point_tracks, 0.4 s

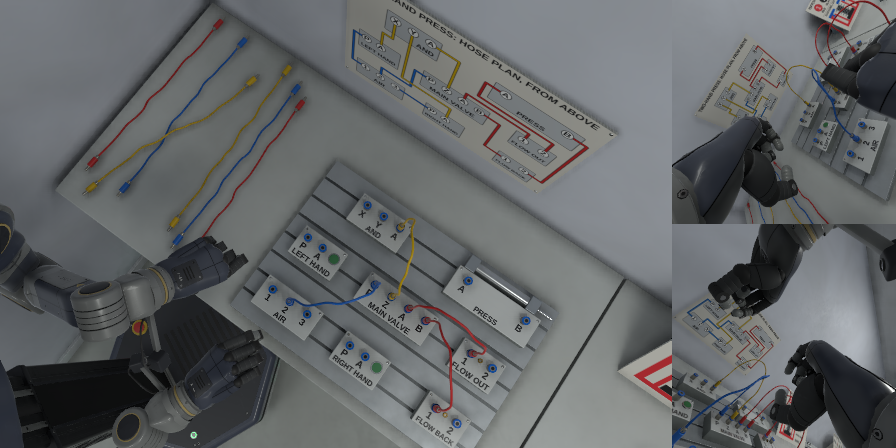R -127 199 976, 75 -28 59, 35 -59 -73, 13, tips 18 27 107, 17 67 107, 6 43 74, -10 40 66, -21 39 59. L -197 73 988, 9 -7 99, -91 39 11, 13, tips 17 -27 106, 17 -67 108, 6 -43 74, -10 -41 66, -21 -39 59. Base. Camera 1237, 0 -20 -98
0: (196.4, 371.5, 0.905)
1: (257.4, 345.0, 0.989)
2: (262.5, 336.4, 0.964)
3: (0.018, 0.027, 0.107)
4: (0.017, 0.067, 0.107)
5: (0.006, 0.043, 0.074)
6: (-0.010, 0.040, 0.066)
7: (-0.021, 0.039, 0.059)
10: (197.6, 277.5, 0.868)
11: (211.7, 269.5, 0.989)
12: (228.9, 262.0, 0.986)
13: (0.017, -0.027, 0.106)
14: (0.017, -0.067, 0.108)
15: (0.006, -0.043, 0.074)
16: (-0.010, -0.041, 0.066)
17: (-0.021, -0.039, 0.059)
base: (0.000, 0.000, 0.000)

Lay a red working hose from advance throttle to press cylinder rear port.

0: (196.1, 371.6, 0.905)
1: (257.1, 345.1, 0.989)
2: (262.2, 336.5, 0.964)
3: (0.017, 0.027, 0.107)
5: (0.006, 0.043, 0.075)
10: (197.3, 277.6, 0.868)
11: (211.3, 269.6, 0.989)
12: (228.6, 262.0, 0.986)
14: (0.018, -0.067, 0.108)
base: (0.012, -0.002, 0.079)
